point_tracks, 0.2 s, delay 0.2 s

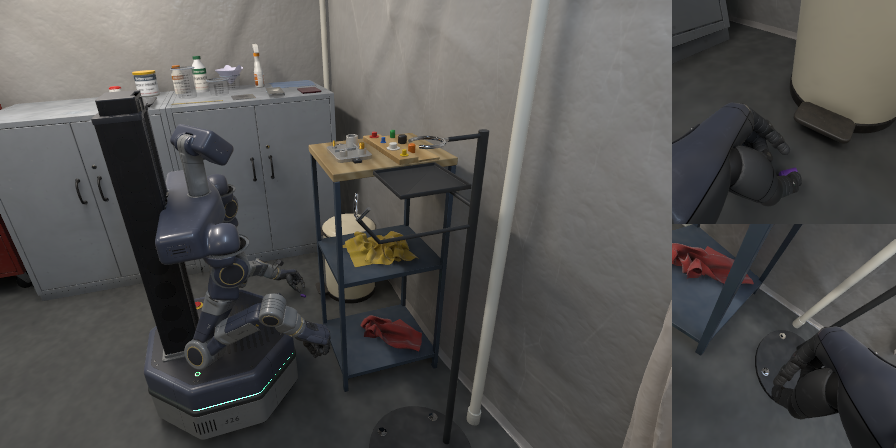R -55 387 1219, 5 89 45, 95 -18 25, 0, tips 15 41 124, 17 53 125, 6 44 68, -10 41 60, -21 40 55. L -174 314 2003, 60 79 8, -45 42 -79, 12, tips 15 -28 124, 15 -66 126, 7 -44 74, -10 -40 66, -21 -39 60. Base. Camera 1231, -4 -89 -45
0: (313.7, 320.9, 1.164)
1: (313.4, 353.0, 1.216)
2: (319.8, 351.3, 1.221)
3: (0.015, 0.041, 0.124)
4: (0.017, 0.053, 0.125)
5: (0.006, 0.044, 0.068)
6: (-0.010, 0.041, 0.060)
7: (-0.021, 0.040, 0.055)
10: (284.9, 267.6, 1.993)
11: (298.1, 288.5, 1.990)
12: (301.5, 284.9, 2.015)
13: (0.015, -0.028, 0.124)
14: (0.015, -0.066, 0.126)
15: (0.007, -0.044, 0.074)
16: (-0.010, -0.040, 0.066)
17: (-0.021, -0.039, 0.060)
base: (0.000, 0.000, 0.000)

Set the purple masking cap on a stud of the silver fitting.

0: (313.7, 321.0, 1.165)
1: (313.4, 353.0, 1.217)
2: (319.8, 351.3, 1.221)
3: (0.016, 0.045, 0.123)
4: (0.017, 0.051, 0.124)
7: (-0.020, 0.039, 0.055)
10: (285.2, 269.2, 2.001)
11: (298.3, 290.1, 1.996)
12: (301.7, 286.6, 2.021)
15: (0.006, -0.043, 0.074)
